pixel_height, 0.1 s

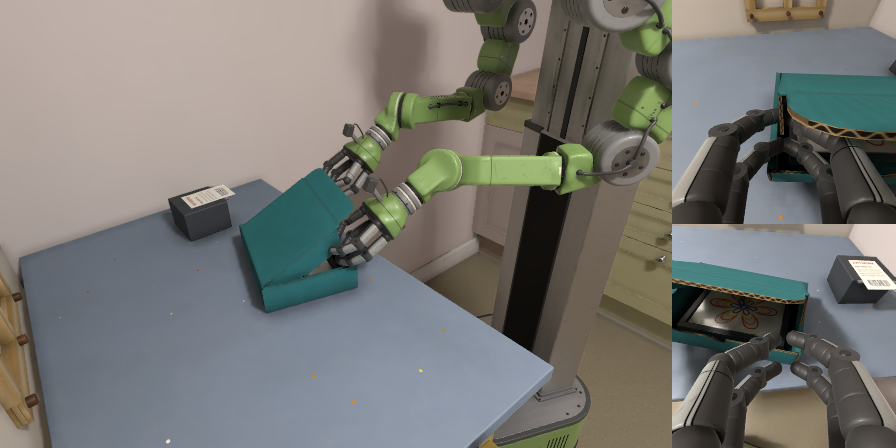R -40 436 901, -72 59 -36, -51 -11 85, 5, tips 18 -10 147, 18 11 147, -18 14 147, -18 -10 147. L -23 459 676, -82 49 -30, -35 0 94, 0, tips 19 4 145, 18 -8 145, -18 -5 145, -18 4 145. Base. Camera 544, -3 51 86, 100 6 0

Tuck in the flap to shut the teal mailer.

R334181129518476493499t500500500i500499500m500496500r500500500 L337252082500500499500t499473481i502540470m500541466r500459466 B500500500
